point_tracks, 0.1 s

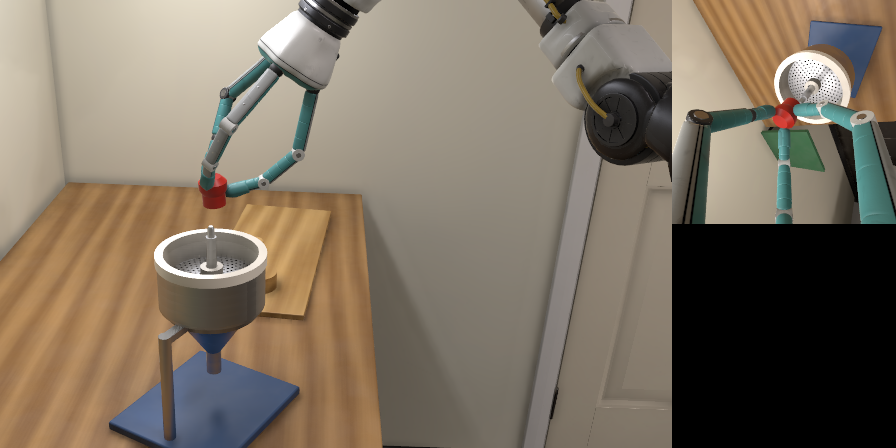R -132 -51 854, -57 77 29, 51 61 -61, 24, tips 0 -18 199, 17 9 199, -15 9 199. Base. Camera 617, 5 -91 -41
0: (275.1, 88.8, 0.819)
1: (207.6, 166.2, 0.867)
2: (224.2, 189.0, 0.840)
3: (0.000, -0.018, 0.199)
4: (0.017, 0.009, 0.199)
5: (-0.015, 0.009, 0.199)
base: (0.000, 0.000, 0.000)

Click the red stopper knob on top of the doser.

0: (271.9, 89.3, 0.812)
1: (205.6, 172.2, 0.852)
2: (217.7, 187.2, 0.835)
3: (0.000, -0.013, 0.198)
4: (0.007, 0.003, 0.196)
5: (-0.007, 0.005, 0.197)
